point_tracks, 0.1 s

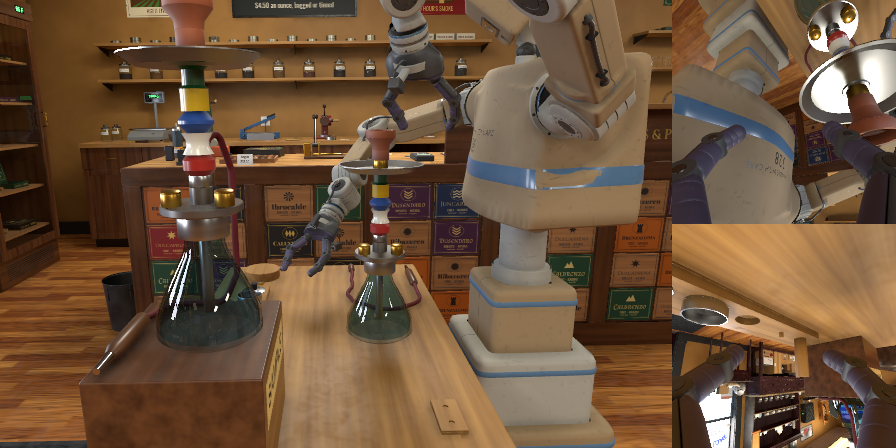R -87 103 1152, -46 76 -46, 76 7 -64, 70, tips 0 -43 146, 0 43 146. L 156 -176 867, 28 68 68, -88 -11 47, 68, tips 0 42 146, 0 -42 146. Base. Camera 462, -1 -97 -22
0: (322.0, 227.8, 1.207)
1: (284.0, 264.8, 1.180)
2: (311.7, 269.9, 1.123)
3: (0.000, -0.043, 0.146)
4: (0.000, 0.043, 0.146)
10: (412.7, 60.0, 0.785)
11: (400.9, 121.8, 0.887)
12: (449.3, 122.4, 0.846)
13: (0.000, 0.042, 0.146)
14: (0.000, -0.042, 0.146)
base: (0.000, 0.000, 0.000)

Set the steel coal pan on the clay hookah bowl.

0: (302.7, 228.5, 1.208)
1: (263.7, 264.3, 1.205)
2: (284.4, 272.1, 1.136)
3: (0.000, -0.044, 0.146)
10: (419.3, 63.6, 0.779)
11: (407.6, 125.8, 0.881)
12: (456.5, 125.9, 0.839)
base: (0.000, 0.000, 0.001)
